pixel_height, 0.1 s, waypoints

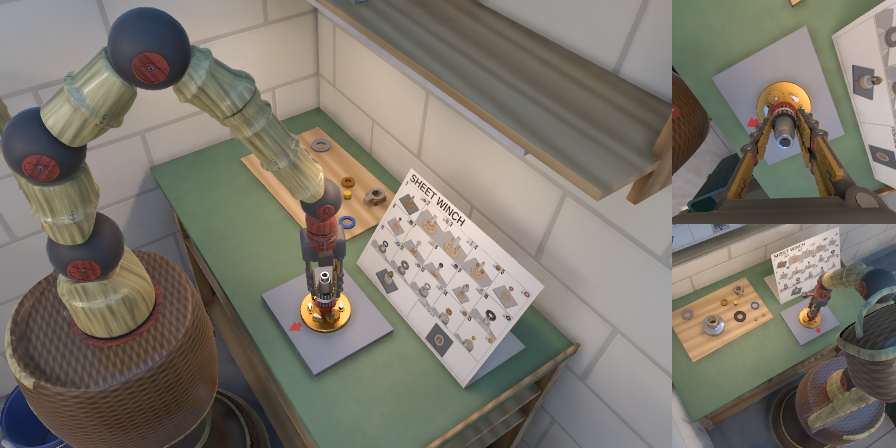R -26 989 749, 1 100 0, 99 -1 16, 39. Base. Camera 1104, 0 72 69, 100 0 0

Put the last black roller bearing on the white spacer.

R324286114501500501508 B500500500
